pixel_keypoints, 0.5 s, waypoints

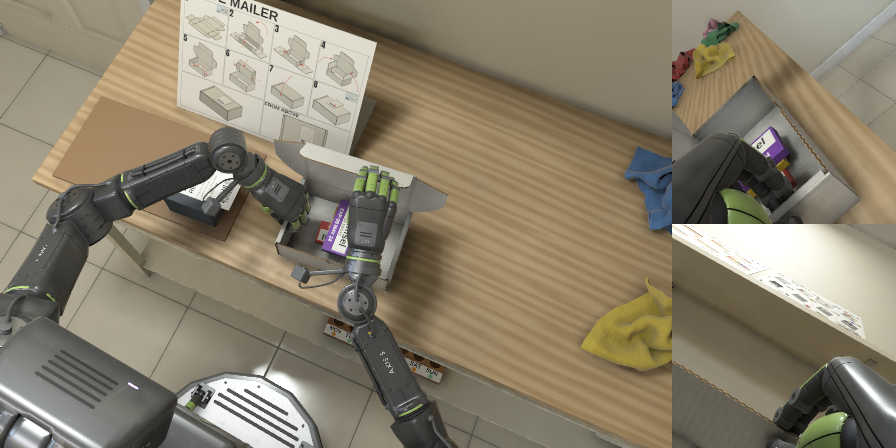R 54 -85 1102, 14 -76 64, 6 -64 -77, 0, tips 15 38 123, 20 52 126, 5 51 124, -13 49 122, -27 52 110. L -99 -2 1282, 4 38 93, -89 -41 20, 4, tips 15 -37 124, 21 -57 125, 5 -55 125, -13 -53 122, -28 -52 109. Base. Camera 2058, 0 -37 -93

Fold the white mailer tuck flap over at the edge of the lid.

R516546570525460545525452543t502521492i499487495m500497499r500495497l500498500 L444461502446495501454500502t503480491i499510496m500508496r501504498l500500500 B500500500
